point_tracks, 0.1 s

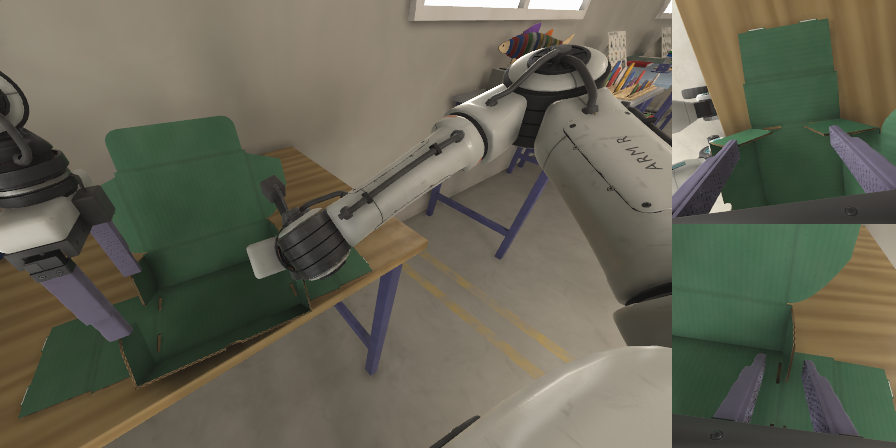R -109 54 512, -33 13 93, 89 -29 36, 46. L -305 102 365, 4 81 59, -46 -51 73, 113. Base. Camera 409, 0 -78 -63
0: (291.1, 247.4, 0.400)
1: (264.7, 255.1, 0.500)
2: (296.1, 244.4, 0.524)
10: (68.4, 226.9, 0.295)
11: (129.0, 264.7, 0.414)
12: (115.0, 331.6, 0.317)
base: (0.000, 0.000, 0.000)

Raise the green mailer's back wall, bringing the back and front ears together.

0: (289.3, 243.8, 0.401)
1: (265.2, 257.6, 0.500)
2: (296.6, 246.8, 0.524)
10: (79.3, 233.0, 0.311)
11: (133.4, 275.8, 0.417)
12: (122.5, 325.4, 0.339)
